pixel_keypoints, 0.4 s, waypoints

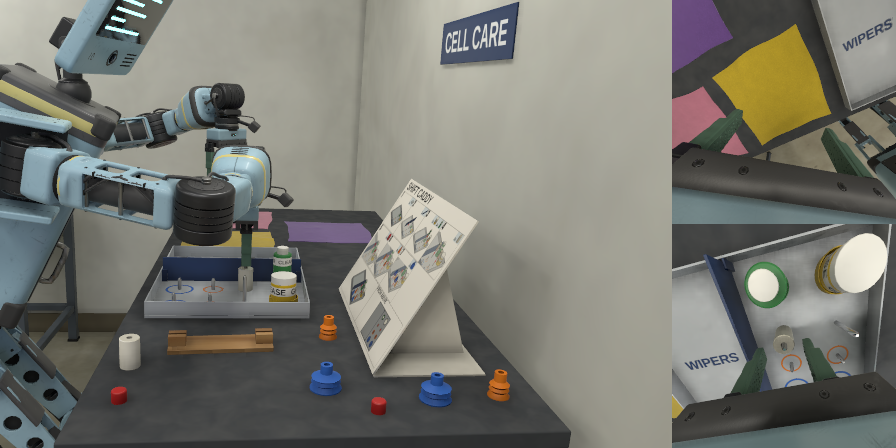R -196 72 1331, -5 97 22, 14 23 -96, 51. L -304 -142 1688, -5 98 22, -55 15 -82, 110. Base. Camera 462, 5 -97 -22

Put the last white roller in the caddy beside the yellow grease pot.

R399452454 L391357500
